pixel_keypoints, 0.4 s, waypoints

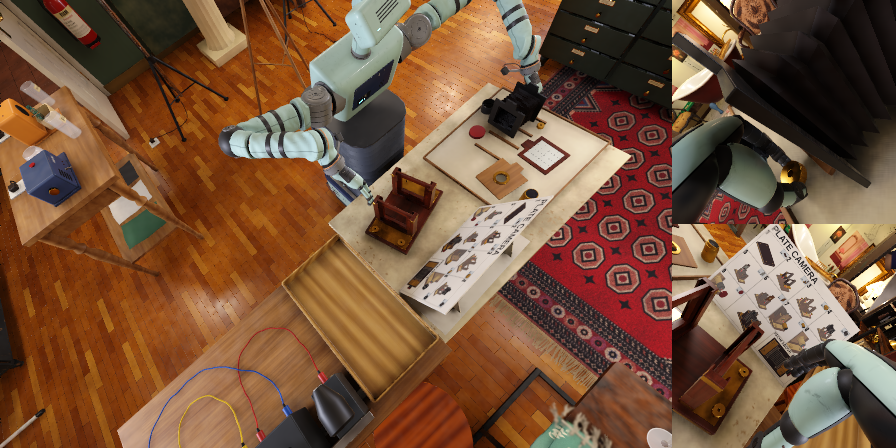R 66 -95 903, 20 40 89, 75 52 -40, 81, tips 13 -10 103, 18 89 104, 3 90 105. L 747 -476 1176, 20 40 90, -50 -75 44, 9, tips 13 -26 104, 13 -57 105, 5 -37 56. Base. Camera 1037, -20 -40 -89

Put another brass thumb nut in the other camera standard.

R515418500508440500534464500 L709248428694291432698294436t501487496i502514496m500499497 B500500500
